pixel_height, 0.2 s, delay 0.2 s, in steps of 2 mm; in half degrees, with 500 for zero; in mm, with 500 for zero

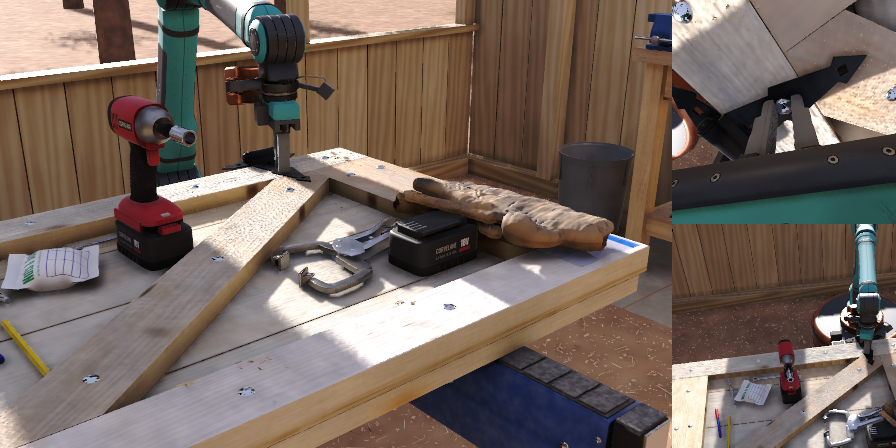R -105 398 1377, 0 100 0, 29 0 -96, 17. Camera 1292, -1 35 94, 100 2 0

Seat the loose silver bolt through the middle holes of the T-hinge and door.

R281163447500500500515
